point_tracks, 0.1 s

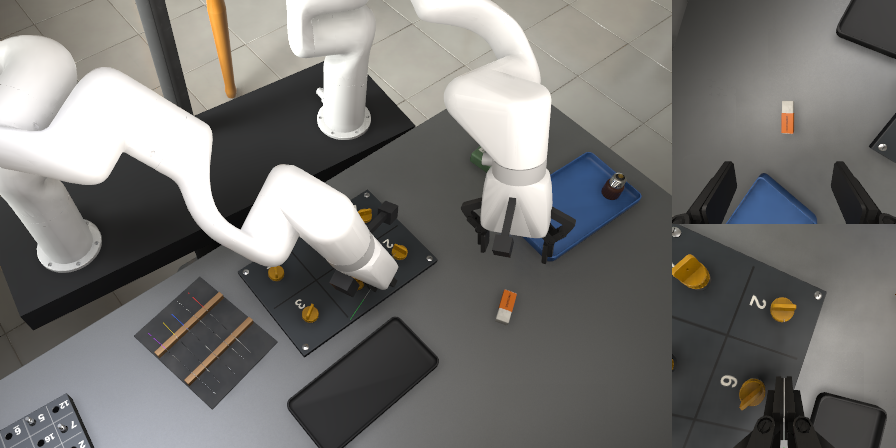R 62 92 1059, 28 38 88, 84 36 -42, 1. L 288 37 1016, 14 77 63, -90 -16 40, 89. Camera 991, 1 -55 -83
0: (353.8, 253.4, 0.953)
1: (366.5, 275.1, 1.063)
2: (377.3, 280.0, 1.054)
10: (516.9, 186.3, 0.941)
11: (480.2, 240.3, 1.038)
12: (549.0, 252.2, 0.994)

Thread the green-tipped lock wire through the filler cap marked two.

0: (353.3, 256.9, 0.960)
1: (366.2, 278.2, 1.070)
2: (376.4, 282.9, 1.062)
10: (517.1, 186.4, 0.941)
11: (480.4, 240.3, 1.038)
12: (549.1, 252.3, 0.994)
